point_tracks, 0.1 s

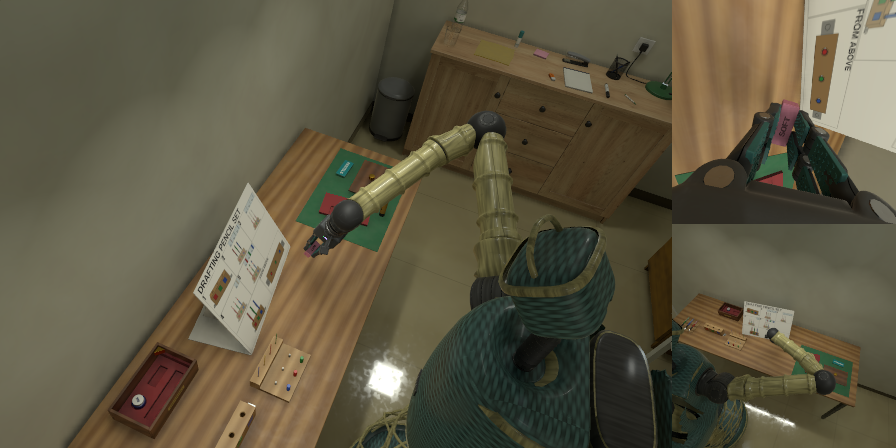R -67 71 1515, -43 41 80, -73 -68 -4, 20. Base. Camera 1315, 13 -66 -74
0: (329.9, 230.4, 1.419)
1: (318.5, 249.8, 1.516)
2: (309.2, 241.2, 1.514)
base: (0.000, 0.000, 0.000)

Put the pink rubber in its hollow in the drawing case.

0: (322.9, 238.6, 1.387)
1: (309.6, 258.5, 1.480)
2: (302.0, 251.6, 1.479)
